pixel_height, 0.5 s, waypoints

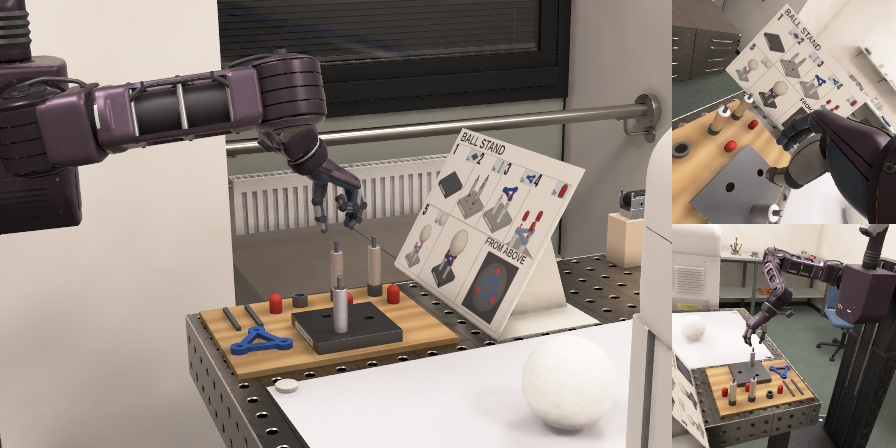R -10 410 1480, 0 100 0, 89 0 46, 31, tips 13 18 105, 20 61 105, 6 61 106, -8 34 55, -18 33 50. Base. Camera 596, -1 27 96, 100 3 0

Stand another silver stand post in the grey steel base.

R335228145500480500499t500500500i500500500r500500500l500500499 B500500500
